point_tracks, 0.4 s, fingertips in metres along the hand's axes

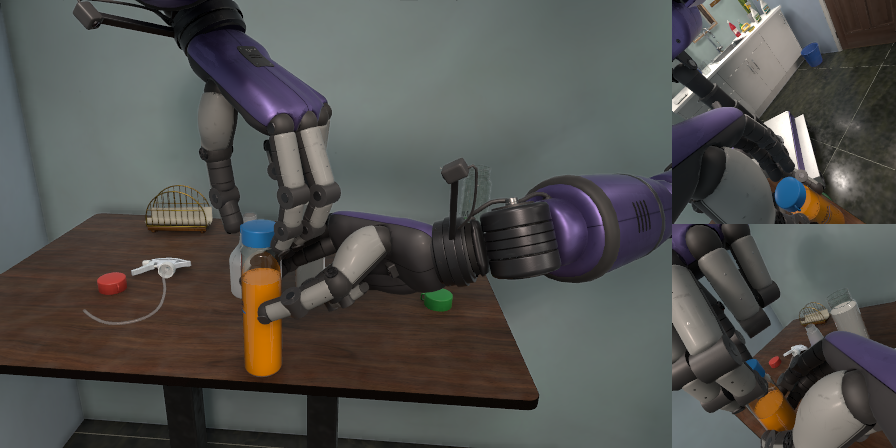R -93 97 684, -85 50 -17, -37 -34 87, 46, tips 27 45 218, 42 117 219, 11 118 219, -18 75 98, -39 73 89. L -97 0 644, -3 94 34, -83 -22 51, 68, tips 26 -34 217, 42 -128 219, 11 -129 219, -17 -70 115, -38 -70 103. Camera 451, 2 -93 -36
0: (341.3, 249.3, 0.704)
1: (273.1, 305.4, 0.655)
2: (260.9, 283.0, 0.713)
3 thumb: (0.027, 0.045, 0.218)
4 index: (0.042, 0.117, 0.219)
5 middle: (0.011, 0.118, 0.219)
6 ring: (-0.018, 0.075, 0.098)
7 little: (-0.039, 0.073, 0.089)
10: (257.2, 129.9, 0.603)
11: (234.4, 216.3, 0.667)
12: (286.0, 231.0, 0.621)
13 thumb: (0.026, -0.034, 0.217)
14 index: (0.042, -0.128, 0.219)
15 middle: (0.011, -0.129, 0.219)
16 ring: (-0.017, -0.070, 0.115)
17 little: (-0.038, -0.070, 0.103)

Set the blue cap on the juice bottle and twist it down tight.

0: (341.4, 249.4, 0.704)
1: (271.7, 302.8, 0.662)
2: (262.3, 285.5, 0.706)
3 thumb: (0.031, 0.082, 0.207)
4 index: (0.039, 0.098, 0.214)
5 middle: (0.010, 0.100, 0.213)
6 ring: (-0.017, 0.075, 0.097)
7 little: (-0.038, 0.073, 0.089)
10: (255.1, 129.7, 0.601)
11: (223.8, 225.4, 0.634)
12: (292.6, 220.9, 0.654)
14 index: (0.041, -0.128, 0.219)
16 ring: (-0.017, -0.070, 0.116)
17 little: (-0.037, -0.069, 0.103)
